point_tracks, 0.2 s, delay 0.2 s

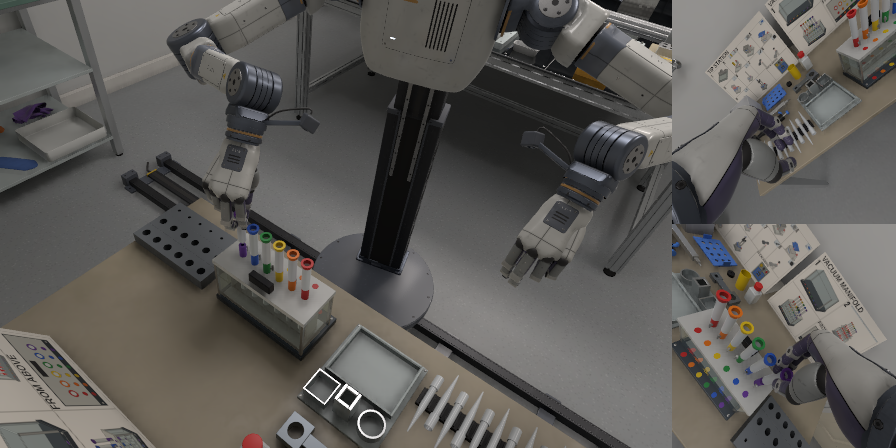R -166 -9 804, -12 69 71, -24 68 -70, 6, tips 15 35 124, 24 54 126, 6 57 126, -10 43 56, -22 42 51. L 294 74 743, -9 70 70, 67 -48 57, 16, tips 15 -31 124, 24 -62 125, 7 -63 125, -10 -40 66, -21 -39 59. Camera 1593, 9 -70 -71
0: (238.1, 164.3, 0.718)
1: (243.1, 213.0, 0.813)
2: (237.3, 222.9, 0.795)
3: (0.015, 0.035, 0.124)
4: (0.024, 0.054, 0.126)
5: (0.006, 0.057, 0.126)
6: (-0.010, 0.043, 0.056)
7: (-0.022, 0.042, 0.051)
10: (547.6, 215.7, 0.659)
11: (521.5, 262.8, 0.754)
12: (511.5, 274.8, 0.733)
13: (0.015, -0.031, 0.124)
14: (0.024, -0.062, 0.125)
15: (0.007, -0.063, 0.125)
16: (-0.010, -0.040, 0.066)
17: (-0.021, -0.039, 0.059)

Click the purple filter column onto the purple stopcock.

0: (239.1, 169.7, 0.723)
1: (242.6, 218.1, 0.816)
2: (238.1, 225.8, 0.802)
3: (0.017, 0.049, 0.120)
4: (0.022, 0.046, 0.123)
5: (0.006, 0.048, 0.122)
7: (-0.021, 0.042, 0.051)
10: (547.8, 215.7, 0.658)
11: (521.5, 262.9, 0.753)
12: (511.7, 274.8, 0.733)
15: (0.007, -0.062, 0.125)
